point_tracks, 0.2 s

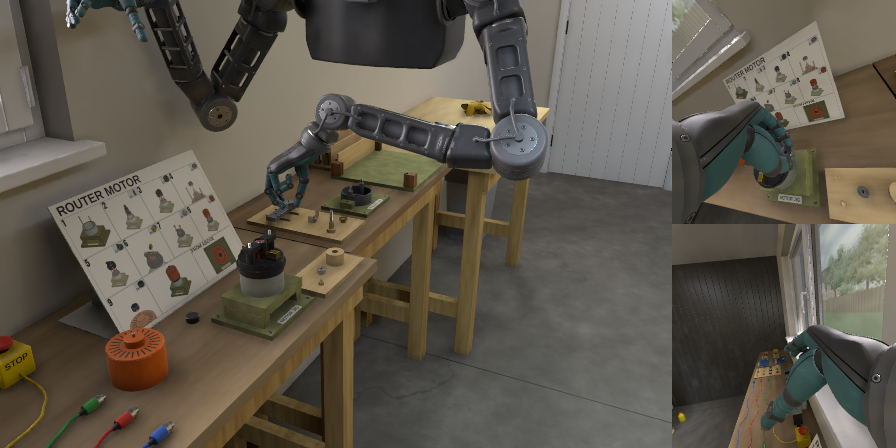R -405 -358 1133, 23 87 -44, -74 -14 -65, 96, tips 15 -12 123, 21 106 124, 4 106 125, -13 107 122. L -101 -48 1335, 1 92 40, 100 1 -4, 13, tips 15 -31 125, 24 -59 125, 6 -58 125, -10 -42 56. Base. Camera 1548, -1 -92 -40
0: (106.2, -22.0, 1.187)
1: (140.9, 35.0, 1.171)
2: (78.0, 12.6, 1.095)
3: (0.015, -0.012, 0.123)
4: (0.021, 0.106, 0.124)
5: (0.004, 0.106, 0.125)
6: (-0.013, 0.107, 0.122)
10: (285.4, 145.6, 1.287)
11: (295.4, 200.3, 1.334)
12: (279.8, 200.2, 1.335)
13: (0.015, -0.031, 0.125)
14: (0.024, -0.059, 0.125)
15: (0.006, -0.058, 0.125)
16: (-0.010, -0.042, 0.056)
base: (0.000, 0.000, 0.000)

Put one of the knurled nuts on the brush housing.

0: (106.3, -21.9, 1.187)
1: (141.1, 35.1, 1.171)
2: (78.1, 12.8, 1.096)
10: (281.6, 148.3, 1.276)
11: (288.6, 202.9, 1.326)
12: (279.1, 203.5, 1.323)
13: (0.016, -0.046, 0.120)
14: (0.023, -0.053, 0.123)
15: (0.005, -0.051, 0.122)
